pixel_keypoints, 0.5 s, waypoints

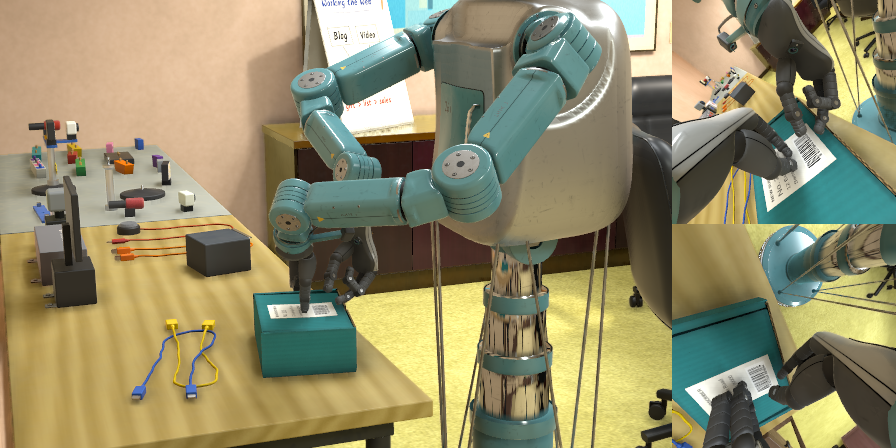R -1 118 1844, -51 69 -52, 66 70 28, 5, tips 15 32 124, 15 62 125, 7 44 72. L -54 136 1833, 6 97 24, 13 23 -96, 0, tips 14 -38 125, 16 -57 126, 6 -44 74. Base. Camera 1416, -2 -97 -23

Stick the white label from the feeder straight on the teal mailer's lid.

R541522506503584505514602506t500500500i500500500m500500501 L466511500471614498470608501t499504500i499498501m500500500 B500500500
